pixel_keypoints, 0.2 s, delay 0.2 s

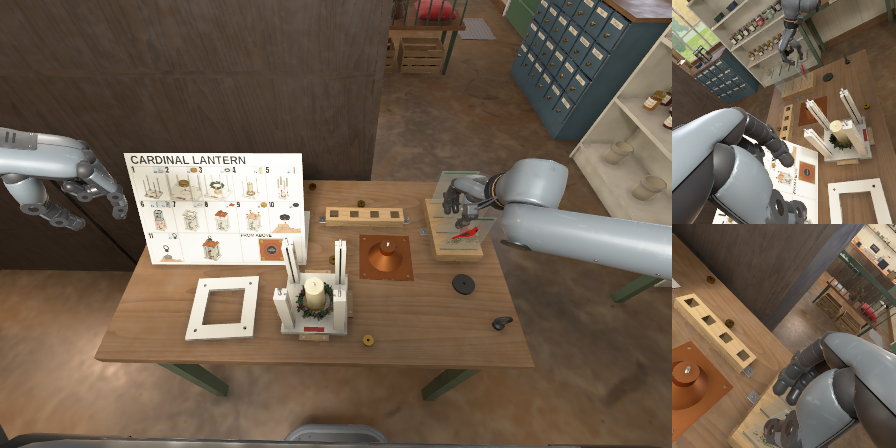R 263 -18 684, -1 61 79, -19 -78 60, 24, tips 17 27 123, 25 67 124, 6 67 125, -13 40 67. L -326 -15 422, 0 60 80, -87 39 -29, 20, tips 17 -21 123, 26 -72 124, 6 -43 75, -13 -40 67. Base. Head 1 53. Camera 1599, 0 -60 -80

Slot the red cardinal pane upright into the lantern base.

R664420548644491540638466544t500500500i500500500m500500500r500500500 L191375501t500500500i500500500m500499499r500500499 B500500500
